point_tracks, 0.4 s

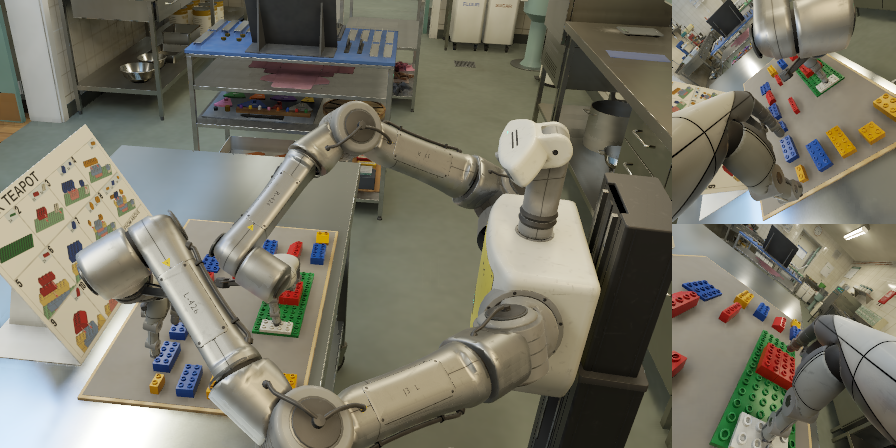R -117 151 1340, 2 69 73, 17 -72 67, 72, tips 9 -9 133, 16 112 134, 7 47 80, -11 43 71. L -280 180 1059, -3 86 50, -11 50 -86, 45, tips 12 -9 134, 16 -92 136, 7 -47 80, -11 -44 71. Base. Camera 1702, 3 -87 -50
0: (273.9, 258.0, 1.253)
1: (273.8, 313.0, 1.309)
2: (283.9, 278.0, 1.371)
3: (0.009, -0.009, 0.133)
4: (0.016, 0.112, 0.134)
5: (0.007, 0.047, 0.080)
6: (-0.011, 0.043, 0.071)
10: (157.7, 271.7, 0.999)
11: (158.4, 344.6, 1.031)
12: (171.8, 319.5, 1.087)
13: (0.012, -0.009, 0.134)
14: (0.016, -0.092, 0.136)
15: (0.007, -0.047, 0.080)
16: (-0.011, -0.044, 0.071)
base: (0.000, 0.000, 0.000)

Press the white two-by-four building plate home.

0: (273.6, 264.3, 1.260)
1: (273.9, 318.5, 1.318)
2: (283.9, 282.4, 1.380)
3: (0.009, -0.011, 0.133)
10: (156.7, 272.2, 0.999)
11: (157.7, 345.0, 1.032)
12: (171.1, 319.9, 1.087)
14: (0.016, -0.093, 0.136)
15: (0.006, -0.047, 0.080)
